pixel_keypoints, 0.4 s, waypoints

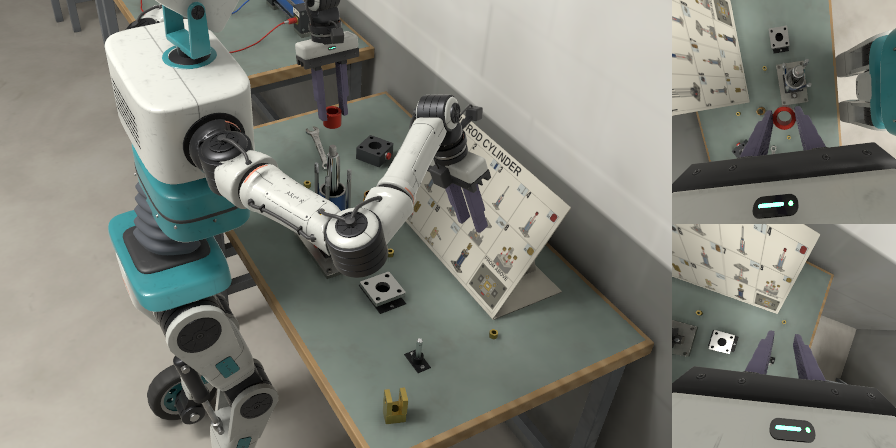R 260 -8 1505, 33 70 63, 59 37 -72, 36. L -7 -250 1752, 8 86 50, -89 29 -35, 41. Base. Camera 1278, 1 -76 -65

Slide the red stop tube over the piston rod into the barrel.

R619423500623484500644500500 L492266448487351451508344449 B500500500
